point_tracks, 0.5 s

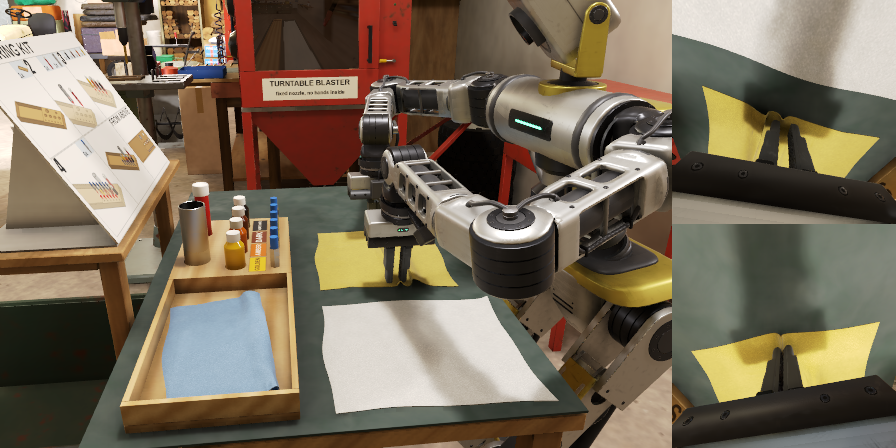R 83 13 1137, 2 96 29, 99 -5 10, 2. L 104 87 948, -1 85 52, -99 5 -10, 13. Base. Camera 453, -1 -93 -37
0: (374.9, 172.6, 1.102)
1: (369.4, 229.4, 1.136)
2: (379.9, 228.9, 1.138)
10: (399.5, 214.0, 0.885)
11: (385.4, 273.8, 0.946)
12: (404.0, 272.6, 0.950)
base: (0.000, 0.000, 0.000)

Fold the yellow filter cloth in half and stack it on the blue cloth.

0: (375.0, 174.0, 1.103)
1: (370.3, 230.6, 1.137)
2: (379.8, 230.1, 1.139)
10: (398.1, 208.4, 0.882)
11: (375.3, 269.3, 0.942)
12: (411.5, 267.1, 0.948)
